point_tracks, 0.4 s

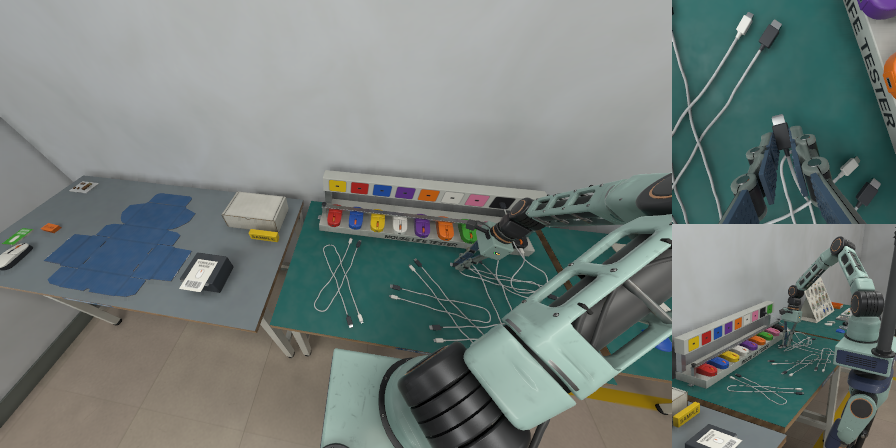R 446 140 797, -20 59 78, 24 -74 63, 15. Base. Camera 771, 0 -65 -76
0: (484.8, 245.0, 0.704)
1: (461.0, 266.6, 0.786)
2: (459.8, 258.2, 0.808)
base: (0.000, 0.000, 0.000)

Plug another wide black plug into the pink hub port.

0: (496.1, 227.9, 0.675)
1: (468.6, 247.3, 0.770)
2: (470.8, 243.8, 0.780)
